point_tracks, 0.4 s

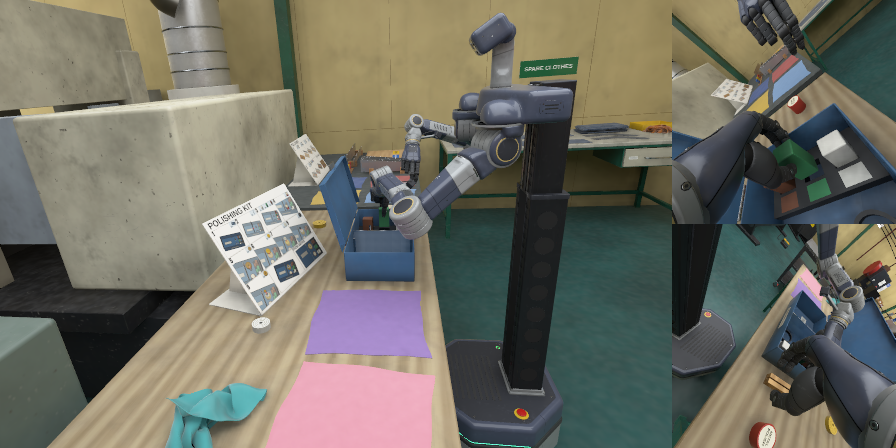R 325 -191 1608, -1 93 37, -18 36 -92, 37, tips 15 20 124, 24 73 125, 6 73 125, -10 40 66, -21 39 59. L 189 -53 1508, 4 82 58, -9 58 -81, 26, tips 14 -25 124, 24 -66 125, 6 -66 125, -11 -43 56, -22 -42 51. Base. Camera 603, -8 -93 -35
0: (415.1, 148.7, 1.563)
1: (412.4, 175.6, 1.634)
2: (412.5, 179.1, 1.582)
3: (0.015, 0.020, 0.124)
4: (0.024, 0.073, 0.125)
5: (0.006, 0.073, 0.125)
6: (-0.010, 0.040, 0.066)
7: (-0.021, 0.039, 0.059)
10: (384.0, 182.7, 1.439)
11: (383.1, 212.8, 1.490)
12: (382.9, 206.3, 1.527)
13: (0.014, -0.025, 0.124)
14: (0.024, -0.066, 0.125)
15: (0.006, -0.066, 0.125)
16: (-0.011, -0.043, 0.056)
17: (-0.022, -0.042, 0.051)
base: (0.000, 0.000, 0.000)

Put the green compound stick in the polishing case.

0: (415.1, 148.7, 1.563)
1: (412.4, 175.6, 1.634)
2: (412.5, 179.1, 1.581)
3: (0.016, 0.020, 0.124)
4: (0.024, 0.073, 0.126)
6: (-0.010, 0.041, 0.066)
10: (384.4, 183.0, 1.436)
11: (383.1, 211.9, 1.494)
12: (383.1, 207.3, 1.519)
13: (0.016, -0.042, 0.119)
14: (0.023, -0.058, 0.122)
15: (0.006, -0.059, 0.122)
16: (-0.010, -0.043, 0.056)
17: (-0.021, -0.041, 0.051)
